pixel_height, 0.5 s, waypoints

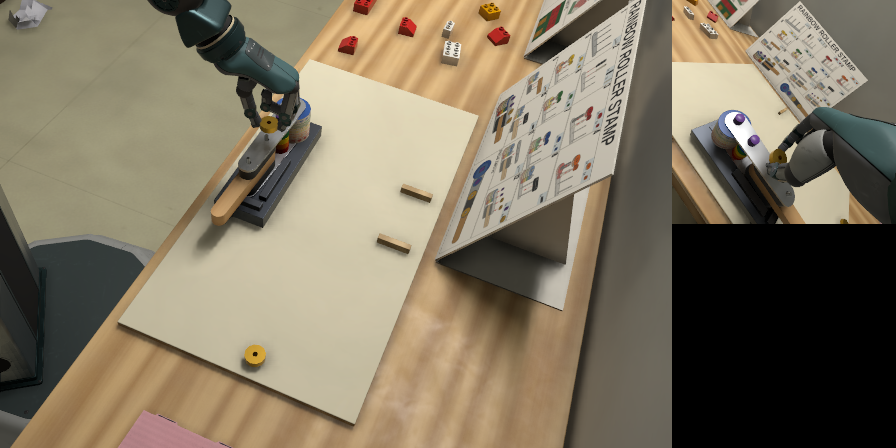R -34 638 695, 0 100 0, 99 0 -13, 10, tips 15 29 124, 15 64 125, 7 44 63. Base. Camera 763, 7 78 63, 100 -10 0

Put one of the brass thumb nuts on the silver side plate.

R267122123500500500490t502516495i503483494m500499501 B501500500
